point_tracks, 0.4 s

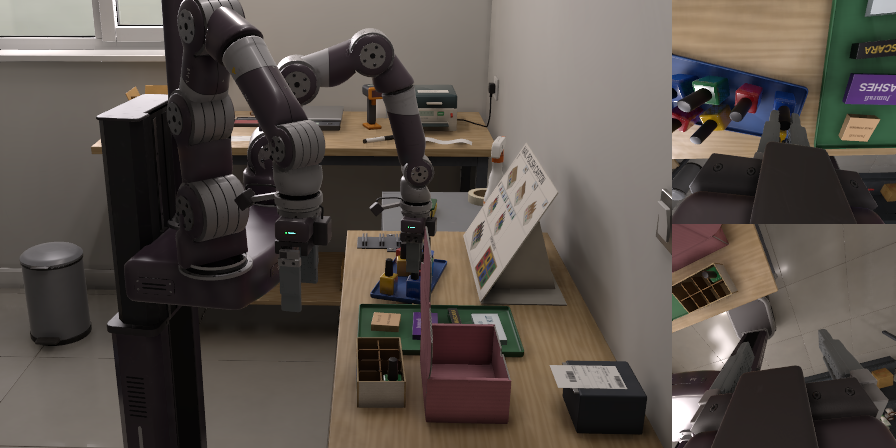R -54 98 1283, 0 94 34, -21 34 -92, 94. L 175 92 1910, 0 94 34, -27 33 -91, 16. Base. Camera 821, -1 -94 -34
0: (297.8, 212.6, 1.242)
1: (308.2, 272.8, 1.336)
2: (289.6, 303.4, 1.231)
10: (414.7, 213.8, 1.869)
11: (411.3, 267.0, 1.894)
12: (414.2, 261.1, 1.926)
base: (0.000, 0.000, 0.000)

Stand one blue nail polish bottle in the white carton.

0: (297.8, 212.6, 1.243)
1: (308.2, 272.8, 1.336)
2: (289.6, 303.3, 1.231)
10: (415.4, 186.0, 1.847)
11: (412.6, 239.1, 1.879)
12: (414.3, 236.0, 1.897)
